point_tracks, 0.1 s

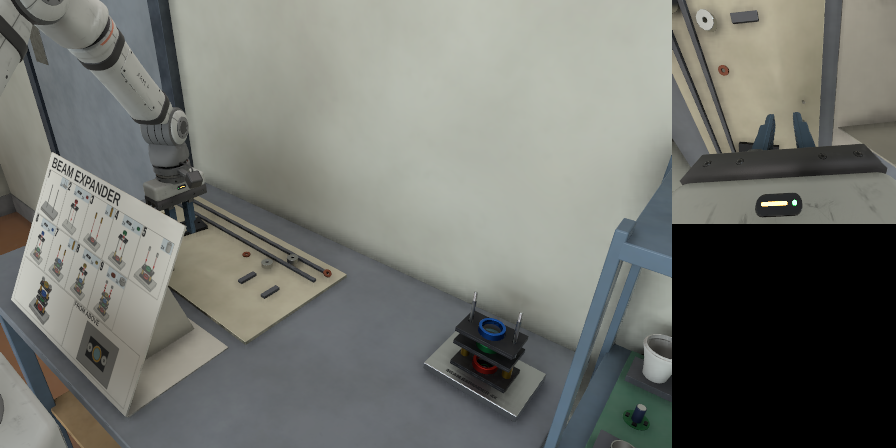R -317 13 1048, 0 87 50, -67 37 -65, 25. Base. Camera 629, 0 -86 -51
0: (172.6, 176.2, 0.988)
1: (191.3, 225.0, 1.062)
2: (172.3, 233.3, 1.033)
base: (0.000, 0.000, 0.000)

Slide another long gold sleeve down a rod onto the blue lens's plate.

0: (151.5, 172.3, 1.013)
1: (171.1, 220.2, 1.088)
2: (152.1, 228.2, 1.058)
